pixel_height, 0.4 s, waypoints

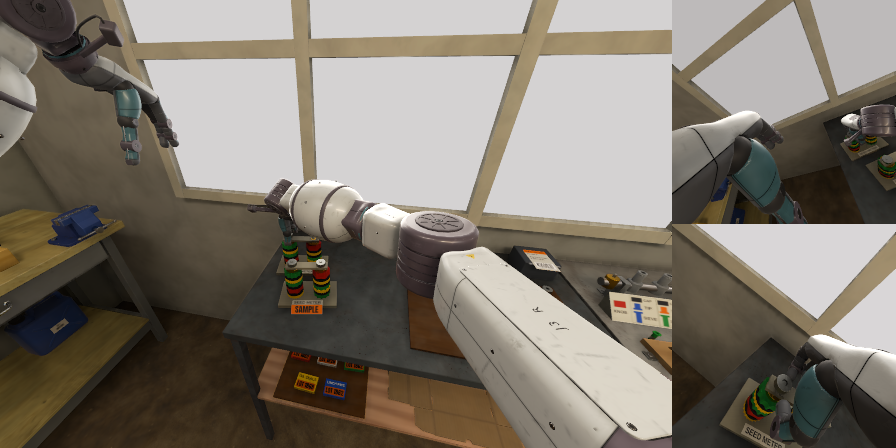R -165 517 748, 0 100 0, 4 0 100, 20, tips 24 31 133, 25 88 135, 9 54 93. L -399 133 540, 0 100 0, 7 0 -100, 119, tips 22 14 152, 30 -130 154, 6 -130 154. Base. Camera 662, 0 52 85, 100 0 0

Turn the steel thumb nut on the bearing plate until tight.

R293238145500500500498t500500500i500496499m500501499 L152146530500500500500 B500500500
